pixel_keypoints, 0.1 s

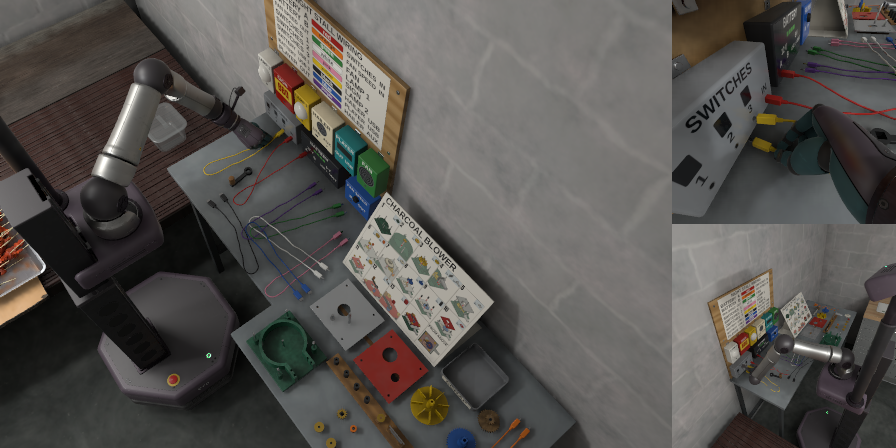R -235 -305 2040, 47 6 88, 62 68 -38, 0, tips 16 45 124, 16 57 125, 7 44 65, -10 42 58, -22 41 53. Base. Camera 1634, 1 -50 -87

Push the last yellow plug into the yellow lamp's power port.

R409361498428369498431374498t500504499i500497499m500500501r500500501l500500501 B500500500
